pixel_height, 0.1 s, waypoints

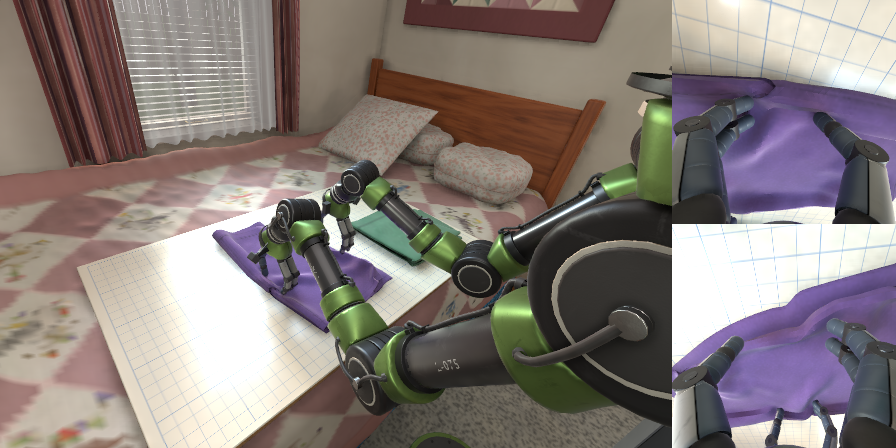R 40 543 789, -1 100 0, 69 0 -73, 92, tips 0 -54 146, 12 54 146, -12 54 146. L -102 578 636, 0 100 0, -78 0 63, 66, tips 0 42 146, 12 -41 147, -12 -41 147. Base. Camera 614, 5 53 85, 100 -9 0

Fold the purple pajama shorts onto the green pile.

R327241066500501500488t500506500i500492500m500494500 L275278034500500499501t500500500i500500499m500500499 B500501499
